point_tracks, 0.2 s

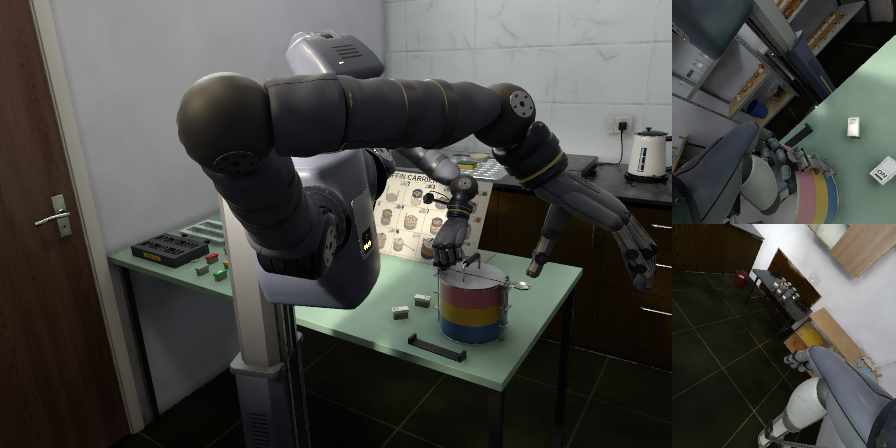R 306 58 674, 7 94 33, 96 3 -29, 96, tips 15 -12 123, 21 106 124, 4 106 125, -13 107 122, -28 104 102. L 290 121 1428, 16 95 26, 63 -30 72, 0, tips 18 -35 106, 19 -55 108, 7 -44 70, -10 -40 62, -21 -39 57. Base. Camera 764, -7 -94 -33
0: (592.9, 175.8, 0.634)
1: (534.0, 267.7, 0.691)
2: (636.7, 273.2, 0.658)
3: (0.015, -0.012, 0.123)
4: (0.021, 0.106, 0.124)
5: (0.004, 0.106, 0.125)
6: (-0.013, 0.107, 0.122)
7: (-0.028, 0.104, 0.102)
10: (441.7, 225.4, 1.397)
11: (448.5, 268.0, 1.435)
12: (444.8, 270.8, 1.421)
13: (0.018, -0.035, 0.106)
14: (0.019, -0.055, 0.108)
15: (0.007, -0.044, 0.070)
16: (-0.010, -0.040, 0.062)
17: (-0.021, -0.039, 0.057)
base: (0.000, 0.000, 0.000)

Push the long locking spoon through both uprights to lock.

0: (592.7, 175.7, 0.634)
1: (533.9, 267.8, 0.691)
2: (636.7, 273.2, 0.658)
10: (439.0, 225.1, 1.400)
11: (445.9, 267.6, 1.439)
12: (442.1, 270.3, 1.424)
13: (0.018, -0.037, 0.105)
14: (0.019, -0.053, 0.107)
15: (0.007, -0.044, 0.069)
16: (-0.010, -0.040, 0.061)
17: (-0.021, -0.039, 0.056)
